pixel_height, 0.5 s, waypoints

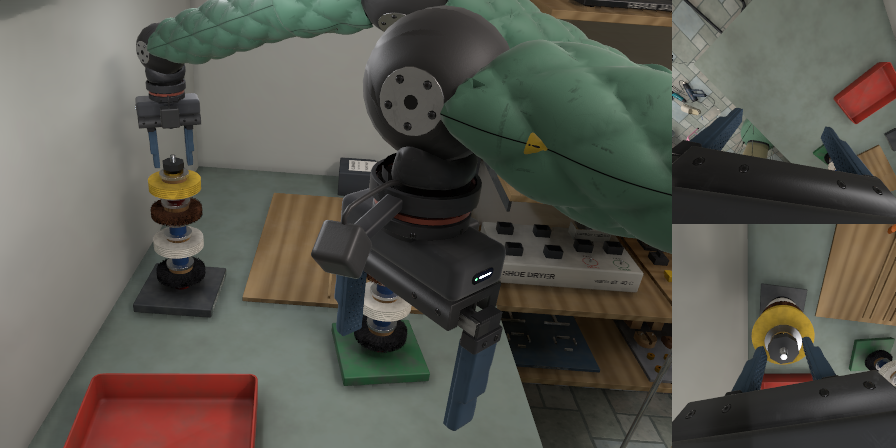R -284 462 1075, 2 100 0, 95 -2 31, 50. L 67 302 349, 0 100 0, -61 0 79, 110. Base. Camera 777, 3 48 88, 100 -6 0

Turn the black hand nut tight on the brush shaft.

R172158314500500501450 L399359474500500500500 B500500500
